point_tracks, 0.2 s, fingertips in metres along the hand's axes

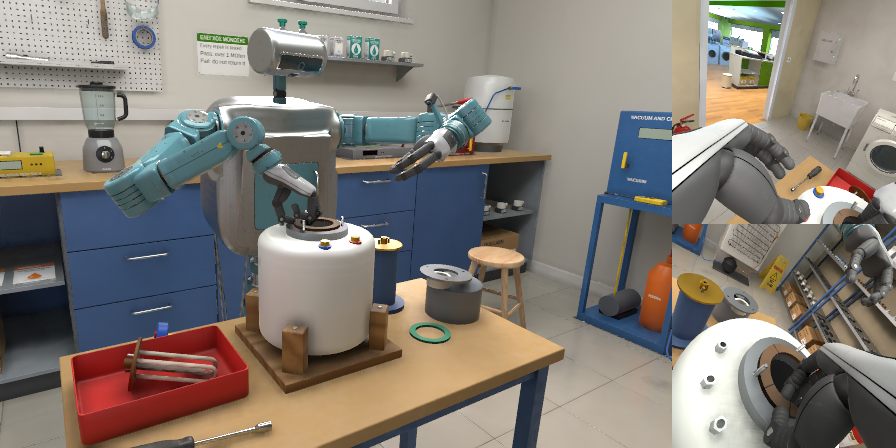R -81 8 1012, -3 97 25, 99 7 -14, 2, tips 18 34 105, 19 57 108, 6 44 72. L 124 -108 952, -83 54 13, -2 -26 97, 36, tips 15 -21 125, 24 -72 125, 6 -72 125. Base. Camera 1243, 3 -97 -26
0: (297.4, 170.6, 0.982)
1: (292.0, 226.3, 1.014)
2: (301.9, 227.0, 1.011)
3 thumb: (0.018, 0.034, 0.105)
4 index: (0.019, 0.057, 0.108)
5 middle: (0.006, 0.044, 0.072)
10: (448.3, 135.7, 0.937)
11: (394.7, 167.3, 0.979)
12: (398.7, 171.4, 0.925)
13 thumb: (0.015, -0.021, 0.125)
14 index: (0.024, -0.072, 0.125)
15 middle: (0.006, -0.072, 0.125)
base: (0.000, 0.000, 0.000)

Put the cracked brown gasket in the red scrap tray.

0: (297.5, 167.2, 0.981)
1: (292.5, 223.0, 1.013)
2: (301.6, 223.6, 1.010)
3 thumb: (0.018, 0.036, 0.105)
4 index: (0.020, 0.051, 0.105)
5 middle: (0.006, 0.044, 0.069)
10: (448.3, 135.6, 0.937)
11: (394.6, 167.3, 0.979)
12: (398.6, 171.4, 0.925)
13 thumb: (0.016, -0.022, 0.125)
15 middle: (0.006, -0.073, 0.125)
